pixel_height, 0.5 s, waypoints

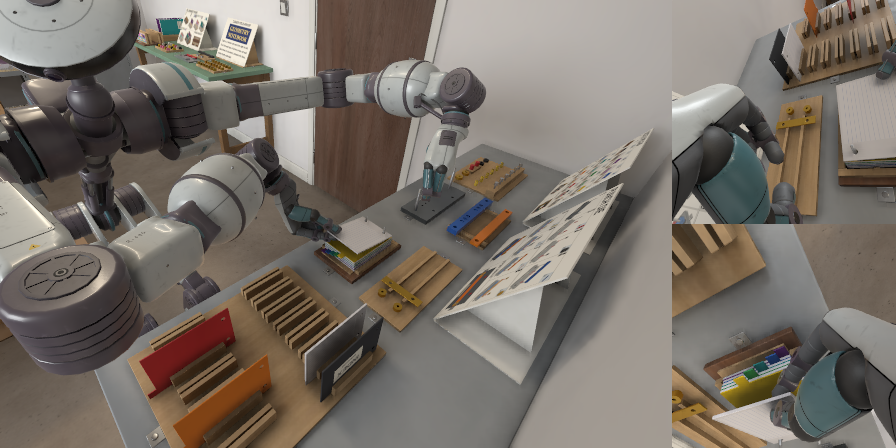R 23 513 623, 95 22 -21, -16 95 25, 0, tips 21 48 153, 28 70 155, 9 56 79. L 255 423 677, 0 100 0, 30 0 95, 12, tips 24 -35 133, 26 -81 135, 8 -54 93. Base. Camera 584, 4 62 79, 100 -6 0

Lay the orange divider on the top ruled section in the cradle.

R331232072505500526505t500493500i496507500m500498513 L426193161500500500499t500500500i500499499m500499499 B500500500
